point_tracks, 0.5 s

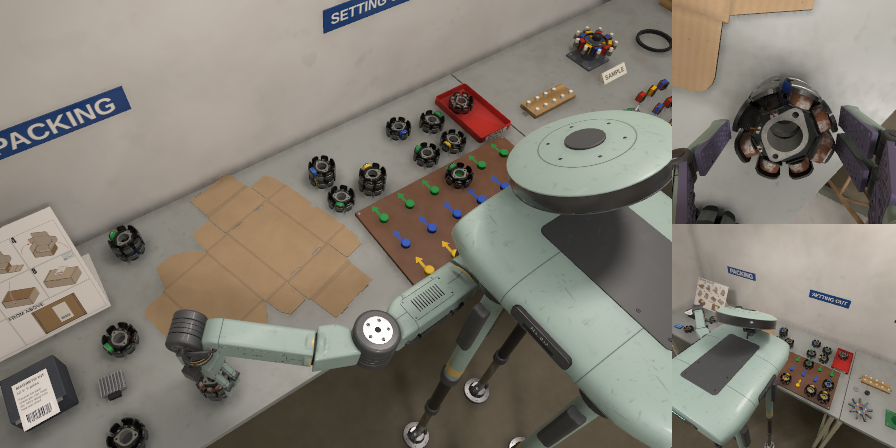R -282 349 1187, 1 58 81, 91 34 -25, 94. Base. Camera 1225, 0 -58 -82
0: (200.4, 355.9, 1.089)
1: (191.1, 365.2, 1.201)
2: (233.1, 385.6, 1.173)
base: (0.000, 0.000, 0.000)

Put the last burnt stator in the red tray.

0: (200.9, 356.5, 1.090)
1: (194.9, 367.2, 1.199)
2: (229.2, 383.9, 1.177)
